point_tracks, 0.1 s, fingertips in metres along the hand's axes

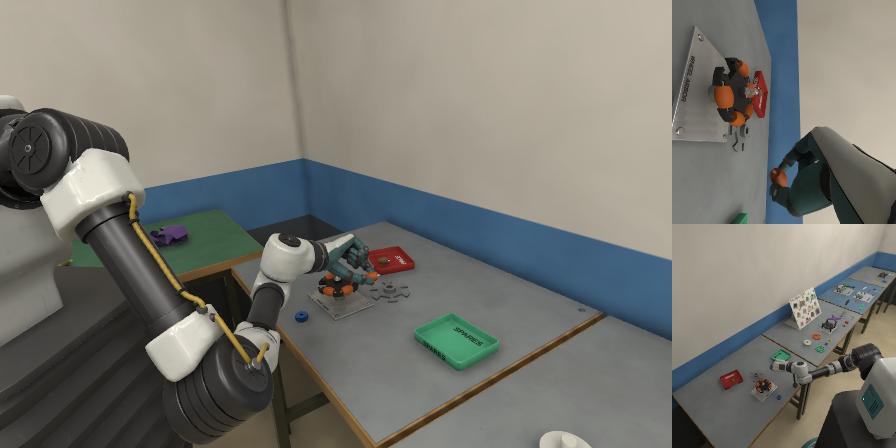R 72 112 883, 83 52 21, 14 -55 82, 7, tips 16 32 124, 15 62 125, 6 45 63, -10 43 56, -22 42 51. Base. Camera 526, -9 -94 -34
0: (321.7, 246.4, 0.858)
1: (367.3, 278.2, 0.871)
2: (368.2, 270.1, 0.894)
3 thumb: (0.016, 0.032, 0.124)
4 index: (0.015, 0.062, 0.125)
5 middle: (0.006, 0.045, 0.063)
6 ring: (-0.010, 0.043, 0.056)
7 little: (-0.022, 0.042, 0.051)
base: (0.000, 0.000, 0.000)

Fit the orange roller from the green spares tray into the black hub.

0: (314.0, 244.6, 0.883)
1: (359.4, 275.3, 0.888)
2: (360.0, 270.8, 0.906)
3 thumb: (0.016, 0.038, 0.122)
4 index: (0.016, 0.057, 0.123)
7 little: (-0.021, 0.042, 0.051)
